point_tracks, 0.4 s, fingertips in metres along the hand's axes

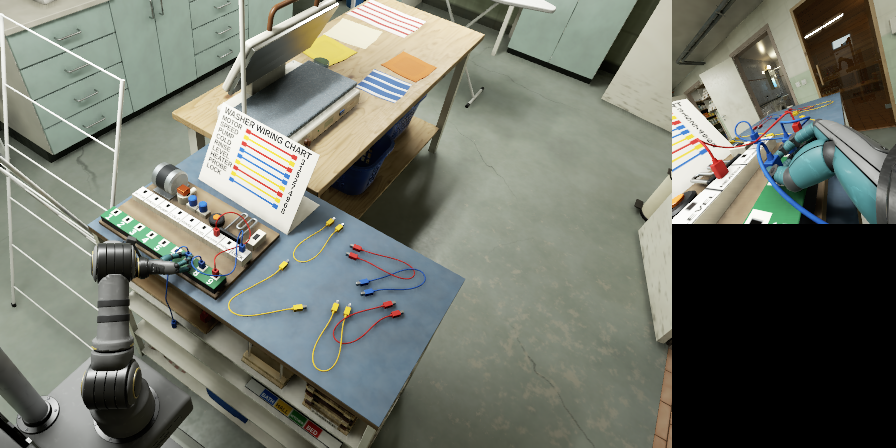R -452 100 1458, 50 -31 81, 84 38 -38, 10, tips 16 27 104, 17 50 106, 0 48 106. Base. Camera 2156, 12 -67 -73
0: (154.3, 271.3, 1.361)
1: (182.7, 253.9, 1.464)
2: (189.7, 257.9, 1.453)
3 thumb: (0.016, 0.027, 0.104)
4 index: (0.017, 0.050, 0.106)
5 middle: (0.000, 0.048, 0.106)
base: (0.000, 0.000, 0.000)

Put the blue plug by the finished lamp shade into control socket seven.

0: (154.8, 272.0, 1.365)
1: (183.9, 255.5, 1.466)
2: (188.7, 258.2, 1.459)
3 thumb: (0.018, 0.064, 0.085)
4 index: (0.016, 0.025, 0.093)
5 middle: (0.004, 0.035, 0.099)
